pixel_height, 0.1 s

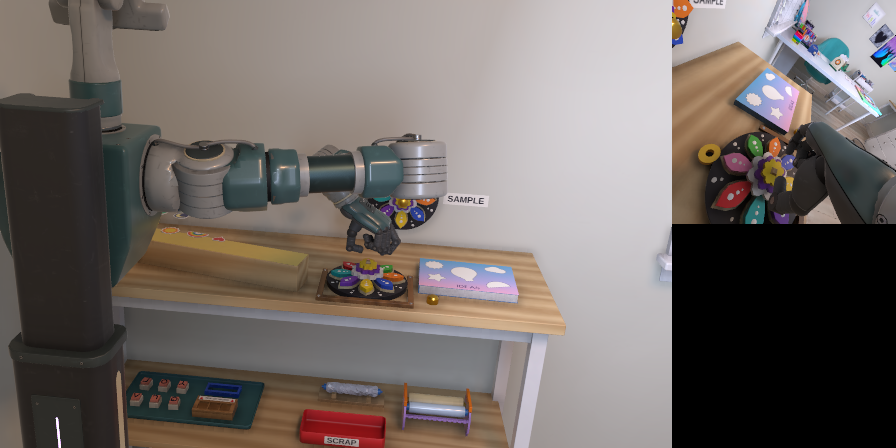R 105 570 1363, 1 100 3, 98 -1 -20, 20, tips 17 22 106, 17 71 107, 6 44 73, -10 40 66, -21 39 59. Base. Camera 639, 2 34 94, 100 -5 0

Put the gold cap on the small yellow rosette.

R374255071503519498501t500499500i499502501m500500501r500500500l500500501
